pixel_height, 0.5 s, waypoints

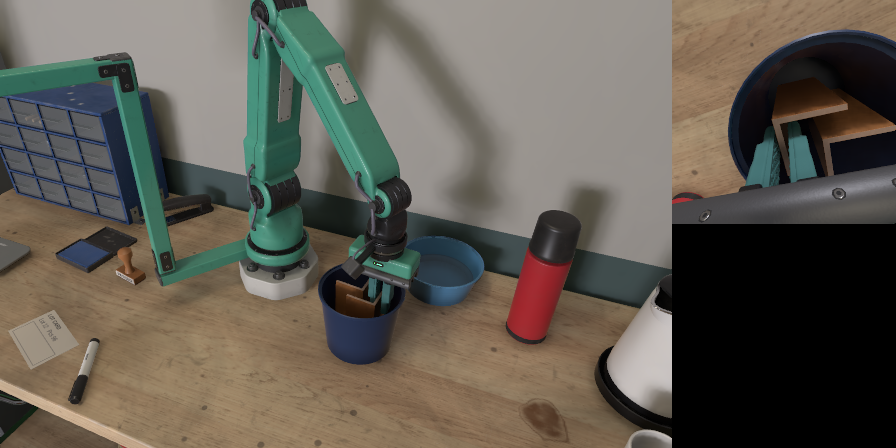R 87 604 653, 0 100 0, -88 0 47, 10. Camera 712, 1 55 83, 100 -1 0

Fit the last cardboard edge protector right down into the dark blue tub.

R380294129500500500506
